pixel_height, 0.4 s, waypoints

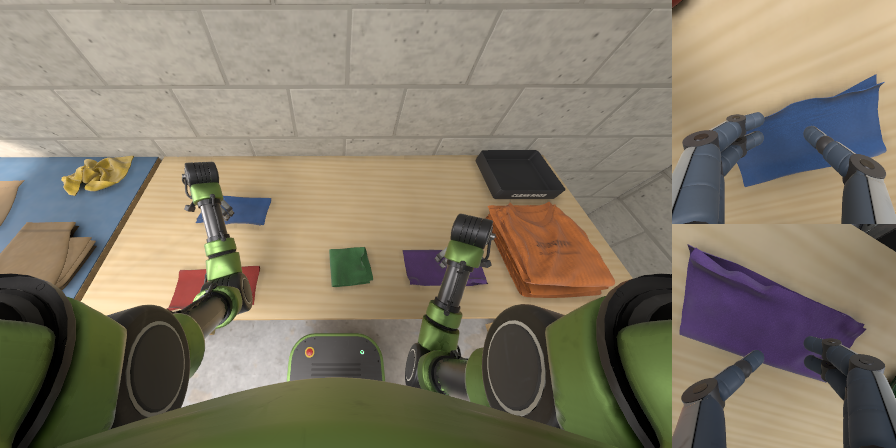R 375 690 297, -5 100 -2, -88 -5 -47, 43, tips 0 -31 145, 12 30 147, -12 29 147. L -428 691 482, 5 100 -2, -86 5 50, 43, tips 0 31 145, 12 -30 147, -12 -30 147. Base. Head 0 58. Camera 771, 0 85 53, 100 0 0

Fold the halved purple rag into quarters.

R481261039499556502503t500499500i500501500m500502500 L202201038499447497504t500501500i500499500m500498500 B500500500
